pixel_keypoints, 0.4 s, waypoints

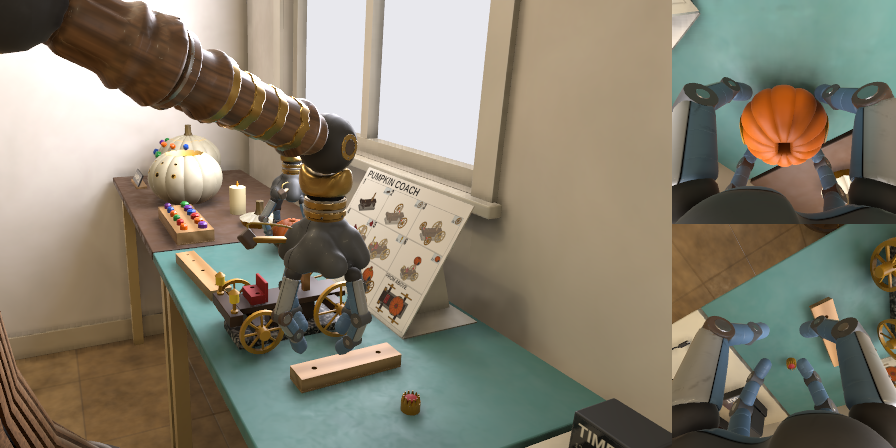R -22 161 841, -3 96 29, 70 -19 69, 65, tips 0 -42 179, 43 0 179, 0 43 179, -43 0 179. L -128 29 1623, -3 96 29, -82 14 -56, 121, tips 0 70 179, 71 0 179, 0 -71 179, -72 0 179. Base. Camera 546, 3 -96 -29

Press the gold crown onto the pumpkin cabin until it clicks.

R488547501465672503503647499t500503500i496500499m500497500r502500500 L455452500437518503473508496t500482497i473500495m500528495r528500495 B500500500
